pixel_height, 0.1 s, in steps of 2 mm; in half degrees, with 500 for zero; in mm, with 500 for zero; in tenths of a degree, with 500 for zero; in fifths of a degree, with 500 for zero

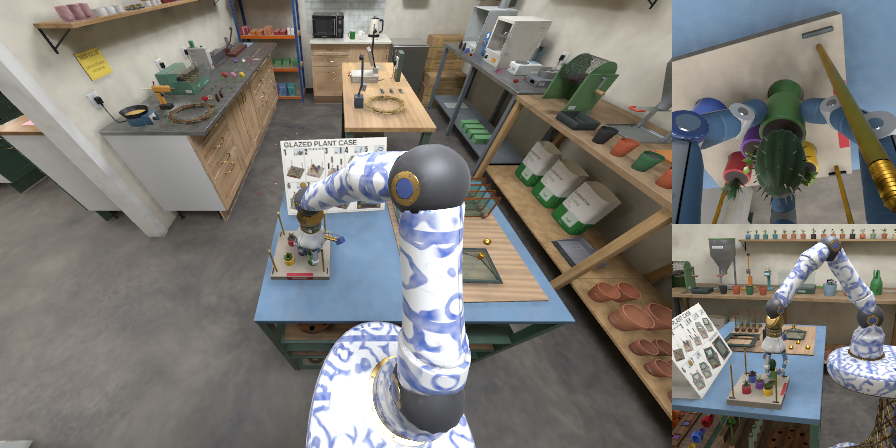R -79 631 422, -5 100 5, -71 0 -71, 29, tips 0 -23 146, 20 11 146, -20 10 146. Base. Head 0 49. Camera 1605, 0 75 66, 100 0 0

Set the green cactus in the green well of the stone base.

R311253485500500499485t500507497i493495497m509493495 B500500500 E499500
